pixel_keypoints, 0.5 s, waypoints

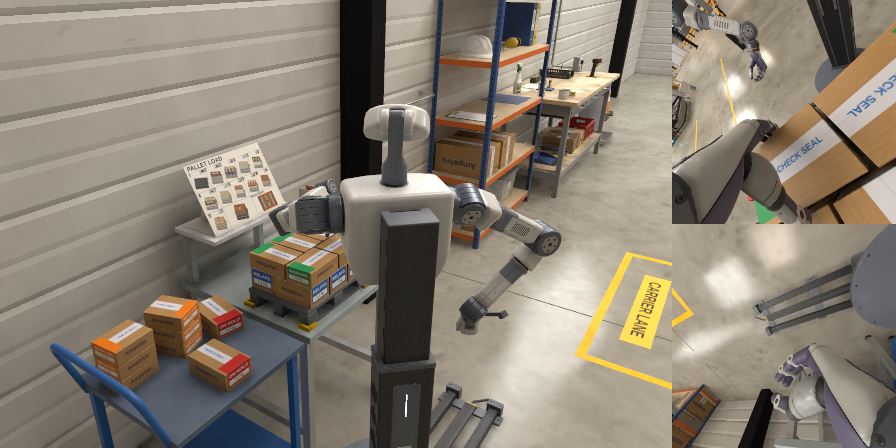R 496 340 2034, 14 -25 96, -1 97 25, 15, tips 15 32 124, 24 62 125, 7 62 125, -10 40 66, -21 39 60. L 17 72 2202, -9 80 60, -79 -42 44, 96, tips 17 17 120, 21 -112 120, 4 -115 121, -13 -114 119, -28 -109 99. Base. Camera 1202, -1 -91 -41

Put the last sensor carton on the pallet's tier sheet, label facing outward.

R636658494633629493633646495t500500501i500500500m500500500r500500500l500500500 L506484498t499506497i500498498m500492495r500493494l500491493 B500500500
